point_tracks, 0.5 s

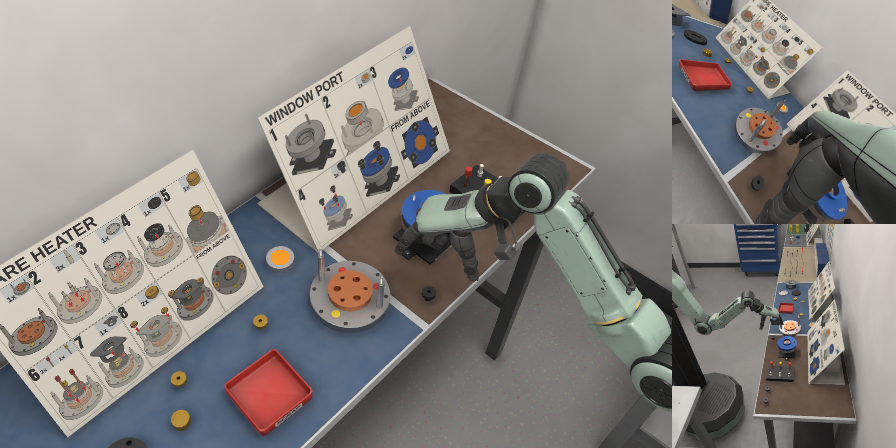R 176 64 1126, 0 65 76, -90 -32 28, 82, tips 19 -13 148, 20 123 149, 8 53 90, -13 48 80. Camera 1899, 0 -65 -76
0: (443.2, 214.2, 1.034)
1: (462.3, 268.9, 1.111)
2: (407.8, 249.4, 1.140)
3: (0.019, -0.013, 0.148)
4: (0.020, 0.123, 0.149)
5: (0.008, 0.053, 0.090)
6: (-0.013, 0.048, 0.080)

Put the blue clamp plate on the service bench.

0: (441.1, 167.8, 1.085)
1: (453.5, 219.5, 1.167)
2: (413.0, 209.1, 1.184)
3: (0.020, 0.002, 0.149)
4: (0.020, 0.100, 0.147)
6: (-0.013, 0.049, 0.080)
